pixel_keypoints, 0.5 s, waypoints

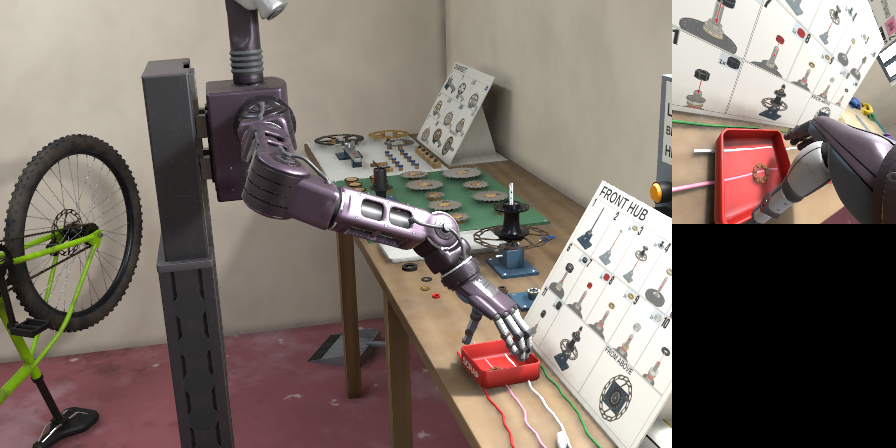R 255 192 1382, 6 95 31, 85 11 -51, 81, tips 12 -11 103, 18 88 105, 3 90 105, -10 89 103, -23 84 88. Base. Camera 673, -6 -95 -30

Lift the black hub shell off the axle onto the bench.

R659504504629605499690614509t500501500i500501500m500500500r500501500l500504497 B500500500
